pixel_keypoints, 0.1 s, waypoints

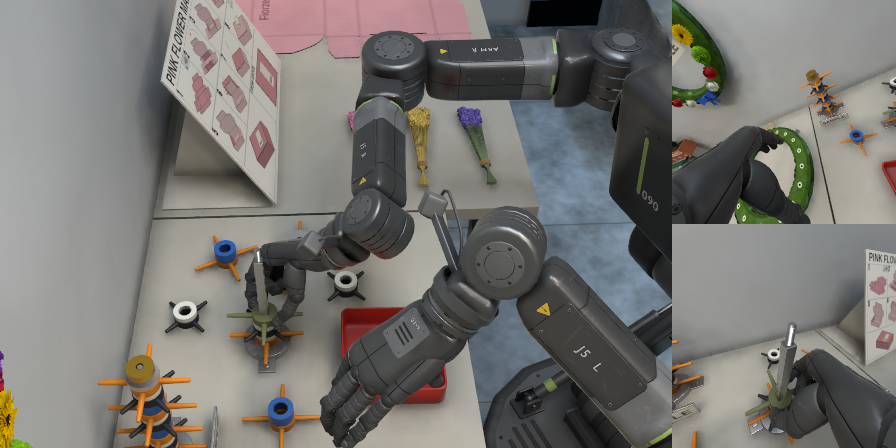R -98 119 1140, -33 86 37, -73 -49 48, 18, tips 15 23 124, 15 70 125, 6 43 73, -10 41 64, -21 39 58. L 50 179 849, 1 70 72, 93 -28 25, 96, tips 15 12 123, 21 -106 124, 4 -106 125, -13 -107 122, -28 -104 102. Camera 973, -1 -70 -72

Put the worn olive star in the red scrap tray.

R453462454432586458420572453t501512498i501491498m500500496r500500497l501501497 L550653500596730500495785499
